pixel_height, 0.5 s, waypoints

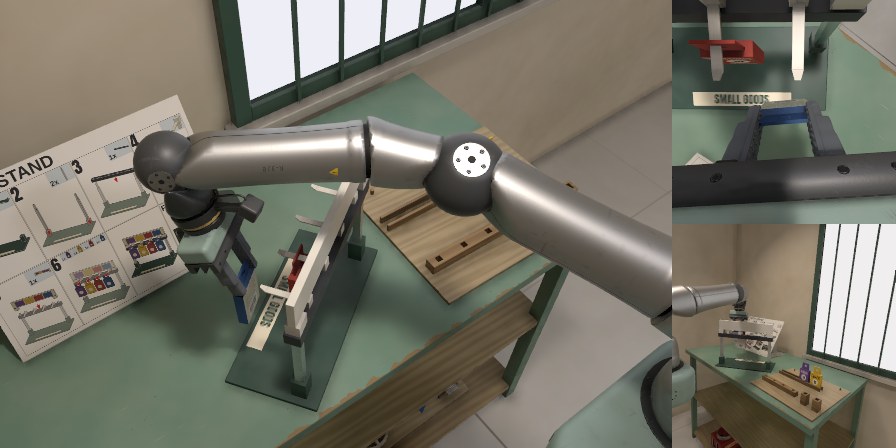R -135 770 556, 32 94 -7, -24 1 -97, 39. Camera 980, 0 76 65, 100 0 0

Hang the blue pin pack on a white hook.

R242280211500510501498
